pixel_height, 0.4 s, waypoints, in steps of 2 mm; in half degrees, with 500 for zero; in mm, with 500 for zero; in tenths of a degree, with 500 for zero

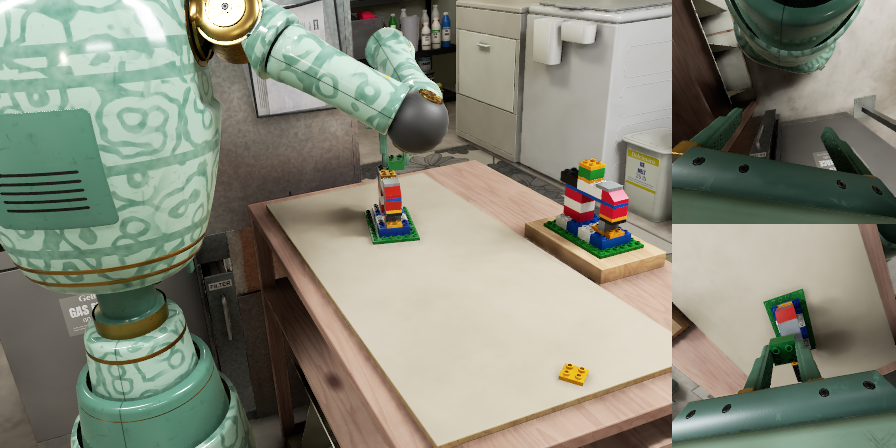R 89 402 1183, 1 100 0, -100 1 1, 30. L -420 608 1181, 0 100 0, -100 0 7, 110. Base. Camera 1321, -3 41 91, 100 8 0

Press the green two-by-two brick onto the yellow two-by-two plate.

R387162450501492501490 L162266357 B500500500
